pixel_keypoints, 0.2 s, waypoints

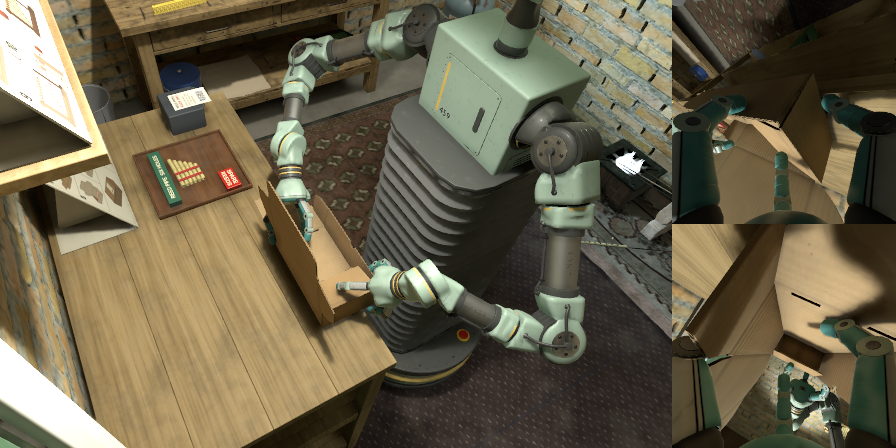R -106 35 1231, 7 100 -7, 98 -6 17, 91, tips 0 -53 147, 47 27 147, -46 27 147. L 63 154 1147, -49 16 86, 42 90 8, 96, tips 0 56 147, 47 -28 146, -48 -32 147. Base. Camera 1860, 7 -61 -79

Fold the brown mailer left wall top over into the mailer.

R456453508433524506483520509t500502500i529505496m500501500 L546594482536620493515561493t500500500i499500501m503505500 B500500500
